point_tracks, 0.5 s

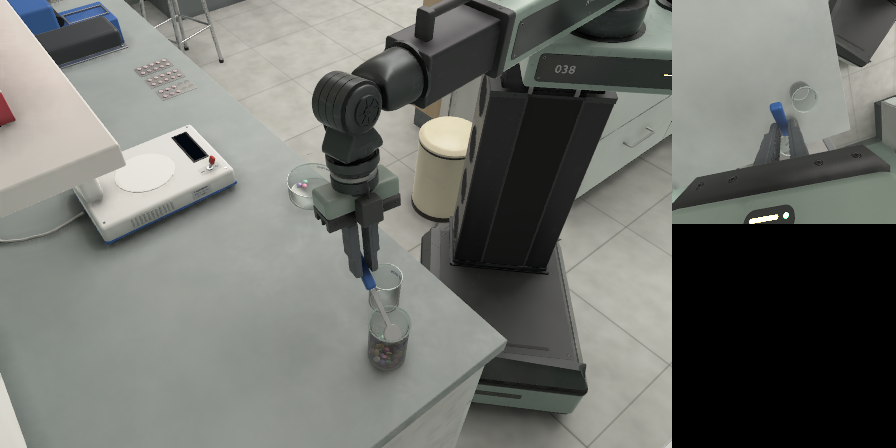R 41 59 807, 11 80 59, 88 -35 31, 15. Camera 767, -1 -69 -72
0: (355.6, 196.1, 0.736)
1: (352.2, 267.4, 0.802)
2: (372.4, 258.7, 0.813)

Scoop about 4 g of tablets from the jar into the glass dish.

0: (354.3, 192.5, 0.737)
1: (356.1, 263.2, 0.803)
2: (367.9, 258.2, 0.809)
